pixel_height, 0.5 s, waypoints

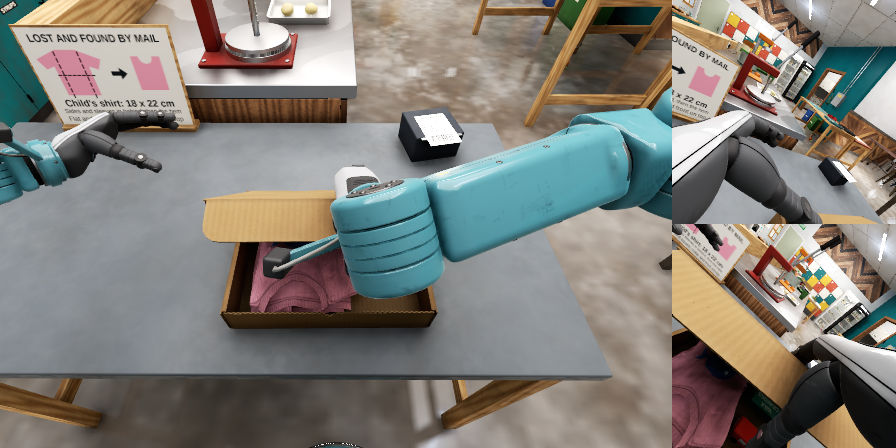R 19 358 275, 0 98 19, -1 -19 98, 96, tips 15 -13 123, 21 107 124, 4 108 125. L -280 337 431, 96 26 11, 12 0 -99, 96, tips 15 12 123, 21 -106 124, 4 -106 125. Base. Head 0 52. Camera 558, 0 79 62, 100 0 0

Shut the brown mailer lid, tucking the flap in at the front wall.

R349226199499500500493t500501500i501496501m501496501 L168138221509509510500t500499501i500499500m500500500 B500500500
